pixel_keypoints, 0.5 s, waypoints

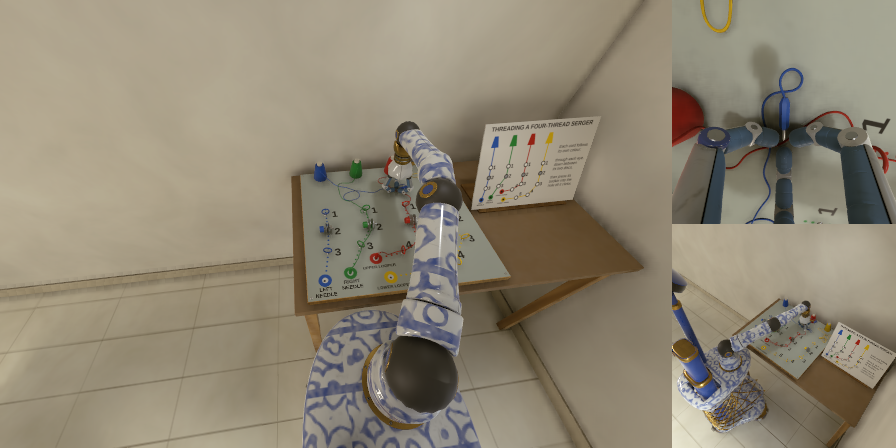R 241 -136 969, 6 60 80, -17 79 -58, 13, tips 0 -15 133, 13 8 133, -13 7 133. Base. Head -6 51. Camera 1456, 0 -62 -78

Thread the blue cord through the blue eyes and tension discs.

R563413500559446497559450504t500506500i494497500m506496500 B500500500 E501500
